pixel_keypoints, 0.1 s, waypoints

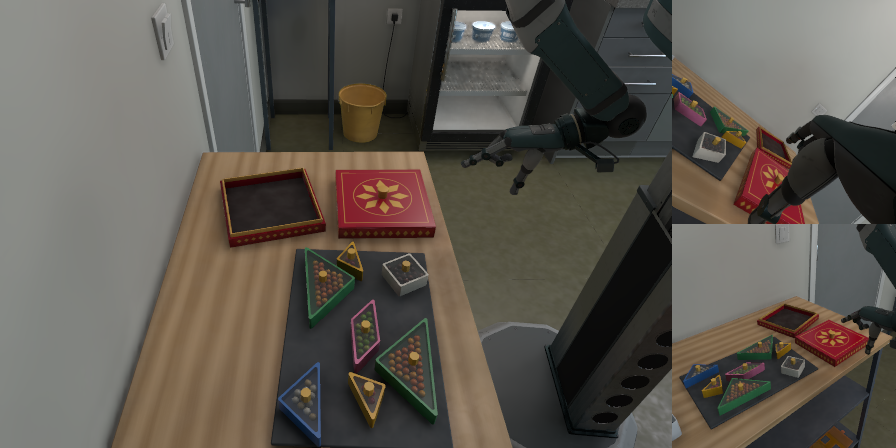R 297 -92 912, -49 65 58, -87 -42 -26, 72, tips 15 -12 123, 16 105 124, 6 44 74. Base. Camera 1564, 2 -74 -67

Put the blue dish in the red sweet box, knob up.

R696356501669443500633413502t500500500i500500500m500500500 B578505575
